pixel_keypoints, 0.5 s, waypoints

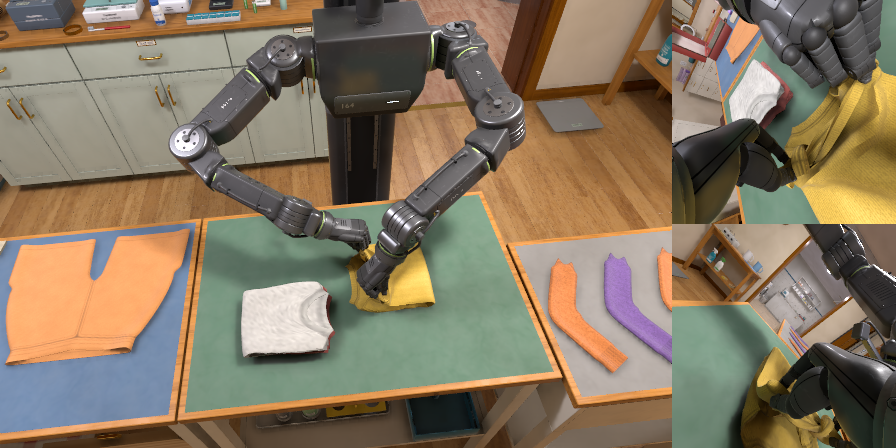R 66 54 1048, 40 64 65, 92 -32 -24, 0, tips 12 28 105, 14 41 105, 5 38 53, -8 36 47, -18 35 43. L 95 150 966, 32 73 61, 94 -32 -11, 0, tips 11 -31 105, 14 -46 106, 6 -38 53, -9 -36 47, -18 -35 43. Base. Camera 1695, -4 -64 -77

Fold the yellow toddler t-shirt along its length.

R503490513519541512527537511t503521492i504482491m500500500r500500500l501499500 L523550513543604511535608511t503481492i504519492m500500500r500500500l500500500
